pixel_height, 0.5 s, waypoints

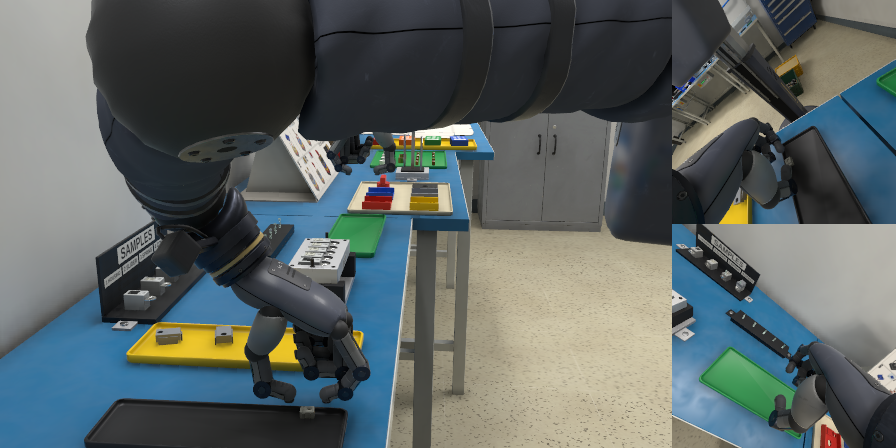R 44 220 1149, 0 100 0, -99 0 13, 22, tips 17 21 107, 17 72 108, 6 44 74, -10 41 66, -21 39 60. L -28 315 557, 0 100 0, -100 0 3, 10, tips 18 -29 106, 18 -65 108, 6 -43 74, -10 -40 66, -21 -39 59. Base. Camera 331, 0 26 97, 100 1 0

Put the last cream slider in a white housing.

R362176110500500500501t500500499i500500500m500500500r500499500l501500499 L307414005500500500493t500495500i500507500m500500500r500500500l500500500 B500500500
